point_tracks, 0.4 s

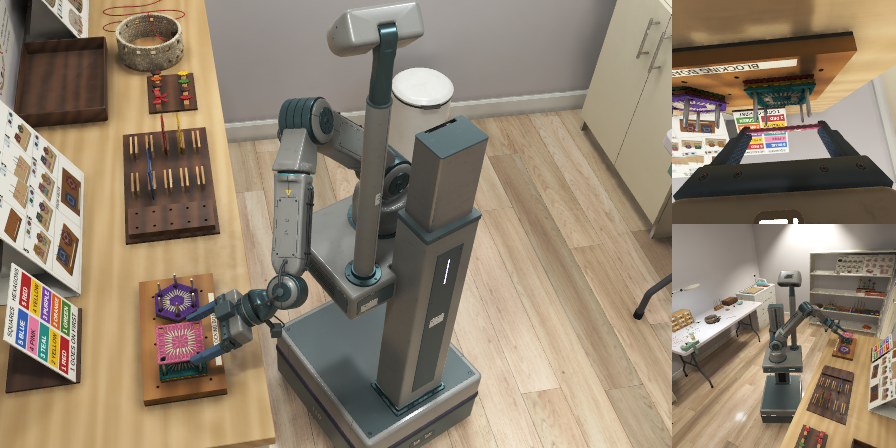R -290 236 1655, -87 45 21, 20 71 -68, 95. Base. Camera 1458, 4 -70 -71
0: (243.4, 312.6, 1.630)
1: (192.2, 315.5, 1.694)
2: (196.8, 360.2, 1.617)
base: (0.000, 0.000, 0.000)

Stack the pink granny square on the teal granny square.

0: (243.1, 315.2, 1.637)
1: (192.5, 320.3, 1.699)
2: (196.5, 360.7, 1.627)
